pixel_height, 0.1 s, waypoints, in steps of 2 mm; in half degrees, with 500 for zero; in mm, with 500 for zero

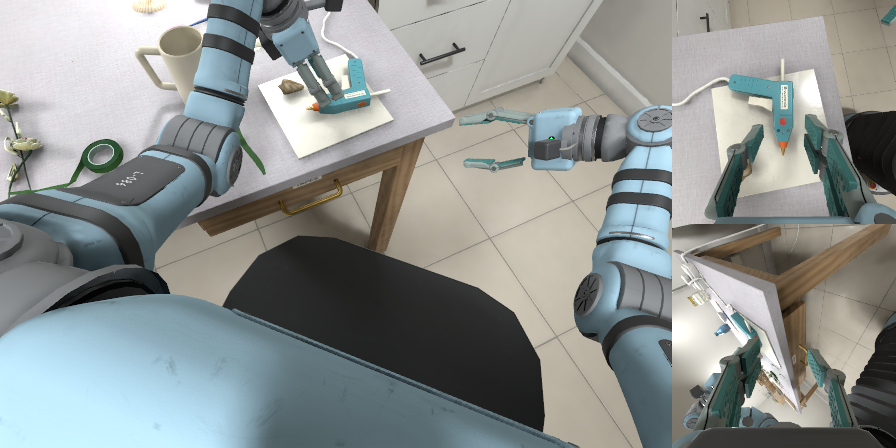R 235 497 390, -75 54 39, 15 70 -69, 60. L -21 466 497, 37 92 12, 28 2 -96, 52. Camera 1296, 0 90 43, 100 0 0

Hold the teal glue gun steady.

R474141399500500499500 L330095394500500500500
